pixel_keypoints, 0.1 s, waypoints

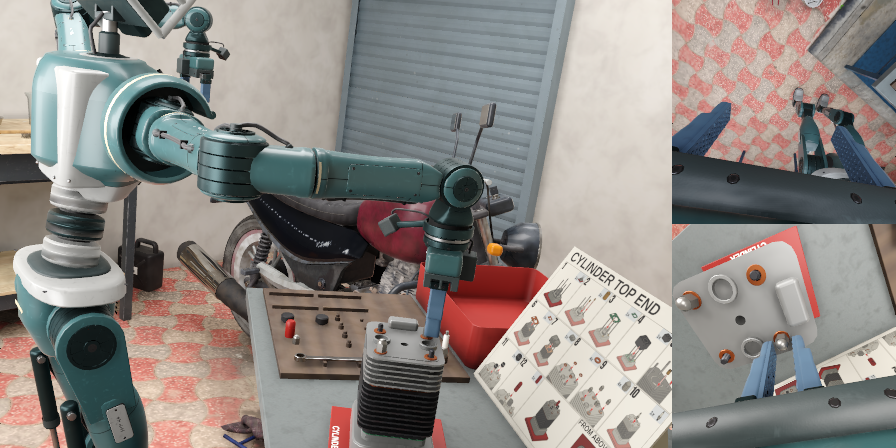R 139 144 1031, -11 96 26, 15 -25 96, 19. L -358 -299 1806, -11 96 26, 56 28 -78, 110. Base. Camera 592, 12 -96 -26

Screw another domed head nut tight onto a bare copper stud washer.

R607529502599656503589639502 L361249500 B500500500
